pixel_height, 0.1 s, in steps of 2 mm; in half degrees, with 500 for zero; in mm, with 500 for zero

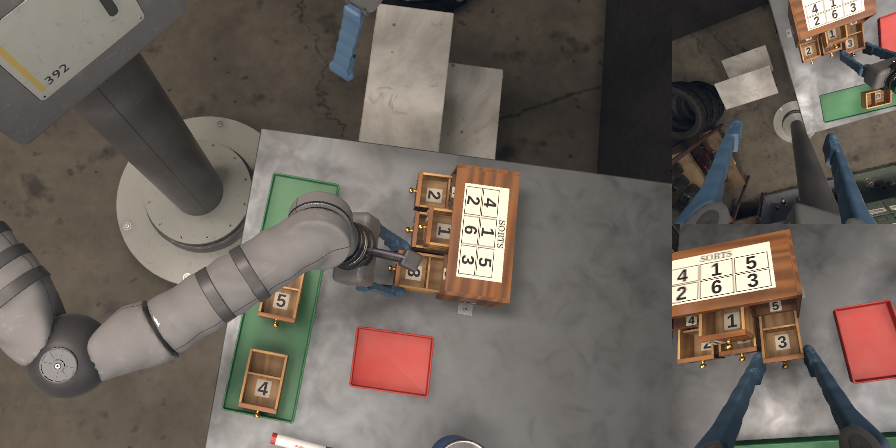R 99 975 137, 47 88 -6, -14 0 -99, 59. L 50 721 414, 0 100 0, -57 0 -82, 124. Camera 1860, 0 98 21, 100 0 0

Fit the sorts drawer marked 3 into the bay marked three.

R394267442500500500515 L372027570
